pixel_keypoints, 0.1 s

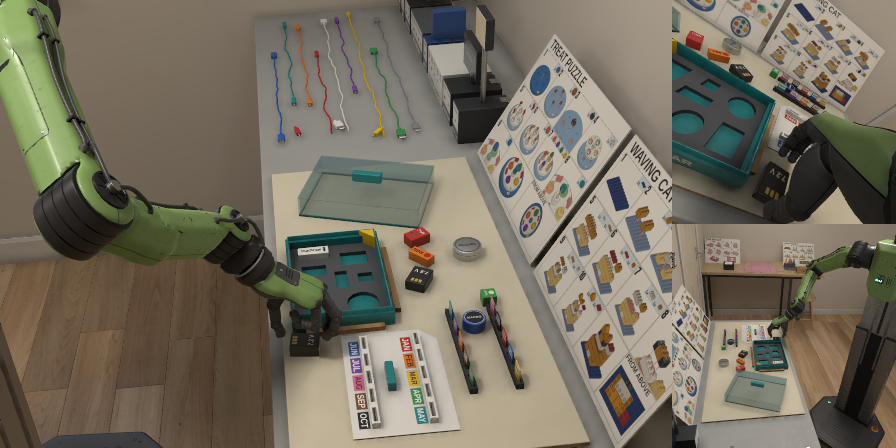R -51 167 1413, 6 83 55, 100 -2 -8, 58, tips 15 10 125, 24 83 125, 6 84 125, -10 40 66. Base. Camera 1789, -5 -83 -55

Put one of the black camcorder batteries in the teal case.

R460566500442657500493656499t500499500i500500500m500500500r500500500 B500500500
